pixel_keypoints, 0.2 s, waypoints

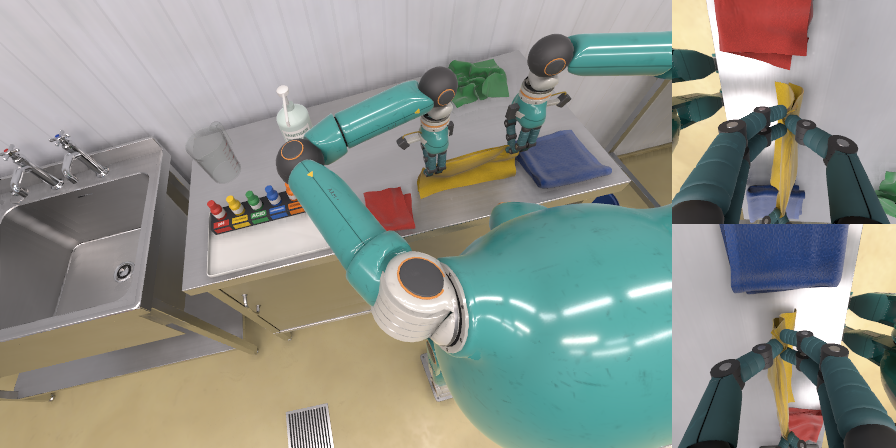R 440 -194 803, 17 51 84, 18 83 -54, 0, tips 0 -10 145, 12 3 146, -12 3 146. L 238 -142 815, 19 50 84, -19 -83 53, 0, tips 0 10 145, 12 -5 147, -12 -4 146. Base. Camera 1665, -18 -50 -85

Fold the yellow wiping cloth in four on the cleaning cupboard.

R684322534667376530673386525t500525486i500480490m500481490 L592359533588408526591416526t500474485i500520489m500519489 B500500500
